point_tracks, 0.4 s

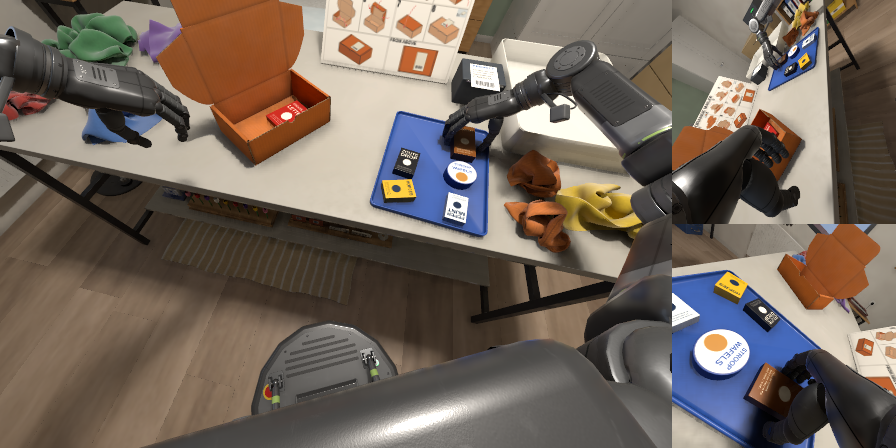R 335 -211 630, -3 47 88, -96 -25 10, 71, tips 15 4 124, 21 90 125, 4 90 125, -12 91 122, -28 91 109. L -305 -152 427, -13 27 96, -92 34 -22, 42, tips 15 -18 124, 21 -75 125, 4 -75 125, -12 -75 121, -28 -77 109. Base. Camera 1246, 4 -47 -88
0: (491.9, 99.4, 0.525)
1: (481.9, 145.7, 0.626)
2: (446.4, 138.2, 0.635)
3: (0.015, 0.004, 0.124)
4: (0.021, 0.090, 0.125)
5: (0.004, 0.090, 0.125)
6: (-0.012, 0.091, 0.122)
7: (-0.028, 0.091, 0.109)
10: (109.6, 79.6, 0.312)
11: (142.3, 141.0, 0.420)
12: (180.1, 131.9, 0.433)
13: (0.015, -0.018, 0.124)
14: (0.021, -0.075, 0.125)
15: (0.004, -0.075, 0.125)
16: (-0.012, -0.075, 0.121)
17: (-0.028, -0.077, 0.109)
base: (0.000, 0.000, 0.000)

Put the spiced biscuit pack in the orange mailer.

0: (492.2, 99.6, 0.524)
1: (480.1, 145.4, 0.626)
2: (448.6, 138.7, 0.634)
3: (0.015, 0.009, 0.124)
4: (0.021, 0.085, 0.125)
5: (0.004, 0.085, 0.125)
6: (-0.012, 0.086, 0.122)
7: (-0.027, 0.084, 0.109)
10: (109.3, 79.6, 0.312)
11: (142.1, 141.0, 0.420)
12: (179.9, 131.9, 0.433)
